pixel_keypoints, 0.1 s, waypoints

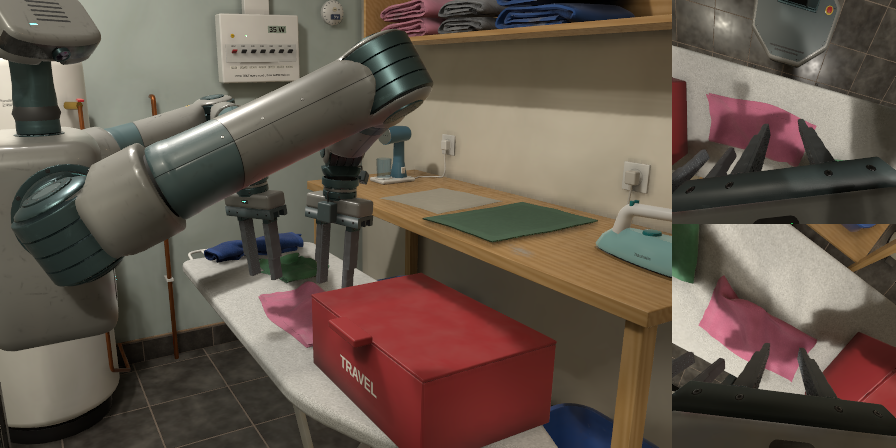R -3 109 1166, -6 97 23, 78 19 -60, 52. L -144 95 1222, 12 96 26, -77 -8 63, 52. Base. Camera 1369, -2 -97 -25

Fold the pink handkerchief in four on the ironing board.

R502495527486575530510591519 L427495487424574494445587483 B500500500
